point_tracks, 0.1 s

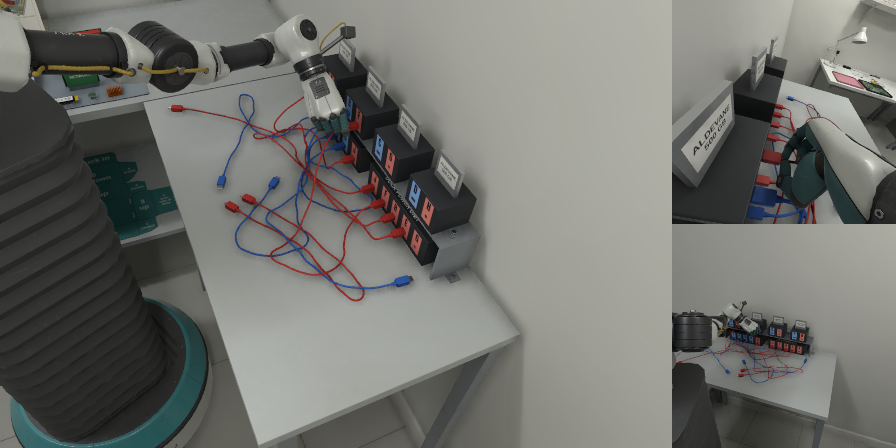R 19 -205 1135, 31 60 74, 23 71 -67, 0, tips 15 39 106, 19 54 108, 7 45 62, -10 43 56, -22 42 51. Base. Camera 825, 6 -66 -75
0: (326.0, 88.0, 1.046)
1: (342.3, 128.3, 1.141)
2: (344.5, 133.6, 1.128)
3: (0.015, 0.039, 0.106)
4: (0.019, 0.054, 0.108)
5: (0.007, 0.045, 0.062)
6: (-0.010, 0.043, 0.056)
7: (-0.022, 0.042, 0.051)
base: (0.000, 0.000, 0.000)

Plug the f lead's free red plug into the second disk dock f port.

0: (327.6, 86.7, 1.044)
1: (344.2, 126.5, 1.140)
2: (346.5, 131.9, 1.126)
3: (0.019, 0.048, 0.101)
4: (0.022, 0.042, 0.102)
5: (0.007, 0.045, 0.063)
6: (-0.011, 0.042, 0.056)
7: (-0.021, 0.042, 0.051)
